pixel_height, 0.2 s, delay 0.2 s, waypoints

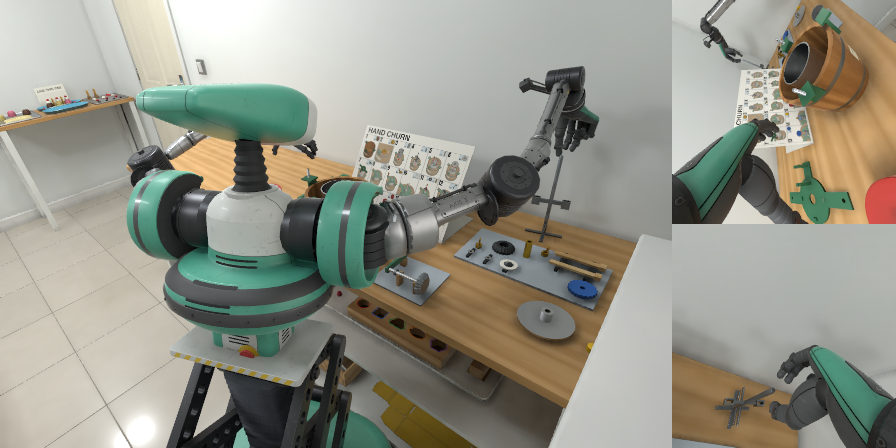R 575 394 952, 1 100 1, 82 -2 57, 34, tips 15 22 124, 24 71 125, 6 71 125, -10 40 66, -21 39 60. L -182 445 1208, 17 89 42, -92 0 38, 96, tips 15 26 115, 21 -119 116, 4 -120 117, -13 -120 113, -27 -114 95. Base. Camera 669, -5 52 86, 100 9 0

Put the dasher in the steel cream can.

R561153257500500499499t500500500i500500500m500500500r499500500l500500500 L293154224t500501499i500500500m500500500r500500500l499498498 B500500500
